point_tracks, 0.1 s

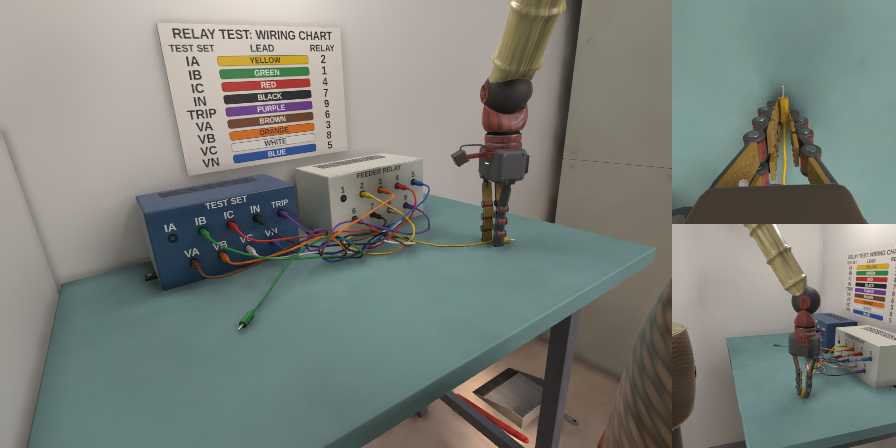R 326 24 757, 7 94 32, 5 32 -95, 10. Base. Camera 309, -7 -94 -32
0: (498.9, 176.8, 0.719)
1: (491.5, 232.1, 0.772)
2: (498.3, 237.2, 0.743)
base: (0.000, 0.000, 0.000)

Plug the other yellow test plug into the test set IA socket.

0: (498.7, 171.4, 0.715)
1: (492.5, 228.2, 0.763)
2: (497.0, 231.5, 0.744)
